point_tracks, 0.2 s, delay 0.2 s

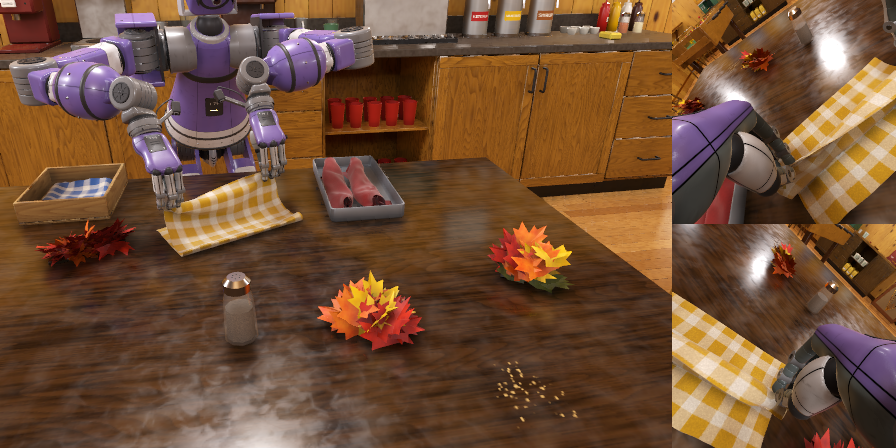R -332 -47 1062, -1 89 46, 58 38 -72, 0, tips 15 47 121, 22 54 124, 4 56 124, -13 53 122. L -159 -115 1183, -1 89 45, -43 -41 80, 0, tips 16 -45 122, 22 -58 126, 4 -55 124, -12 -52 122. Base. Camera 1258, 0 -90 -44
0: (163.3, 143.3, 1.007)
1: (169.9, 198.3, 1.069)
2: (173.4, 201.7, 1.055)
3: (0.015, 0.047, 0.121)
4: (0.022, 0.054, 0.124)
5: (0.004, 0.056, 0.124)
6: (-0.013, 0.053, 0.122)
10: (261.6, 120.2, 1.128)
11: (263.3, 170.7, 1.191)
12: (266.1, 173.7, 1.175)
13: (0.016, -0.045, 0.122)
14: (0.022, -0.058, 0.126)
15: (0.004, -0.055, 0.124)
16: (-0.012, -0.052, 0.122)
base: (0.000, 0.000, 0.000)

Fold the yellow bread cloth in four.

0: (163.3, 146.3, 1.014)
1: (169.5, 200.4, 1.077)
2: (173.0, 203.9, 1.062)
3: (0.018, 0.058, 0.117)
4: (0.021, 0.046, 0.121)
5: (0.005, 0.051, 0.122)
10: (260.9, 123.4, 1.135)
11: (262.4, 173.2, 1.199)
12: (265.2, 176.3, 1.183)
13: (0.018, -0.058, 0.116)
14: (0.020, -0.045, 0.121)
15: (0.004, -0.051, 0.122)
